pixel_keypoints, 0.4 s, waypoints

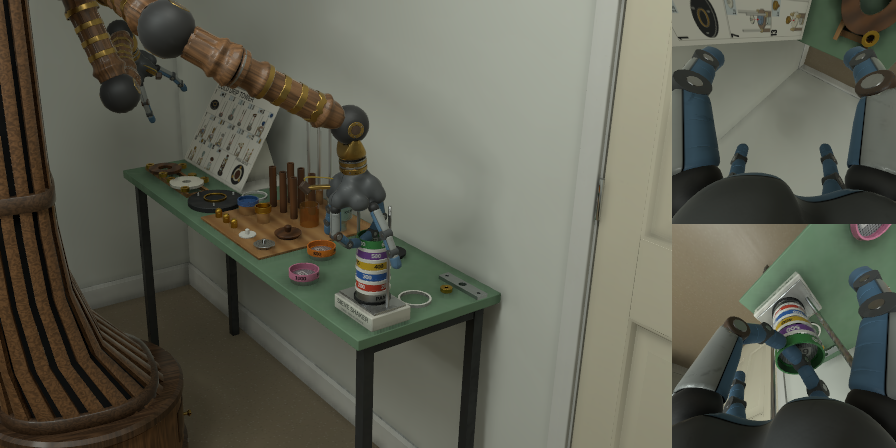R 54 46 1940, 9 89 44, 78 -34 52, 0, tips 0 -10 162, 115 0 177, 0 10 163, -119 0 176. L -621 -437 2958, 18 56 81, 12 81 -58, 195, tips 0 110 179, 110 0 179, 0 -110 179, -110 0 179. Base. Camera 951, 0 -93 -37

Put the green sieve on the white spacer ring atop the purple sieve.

R519452499517530497530522501t500492500i521500489m500508500r484500490 L303268500 B500500500
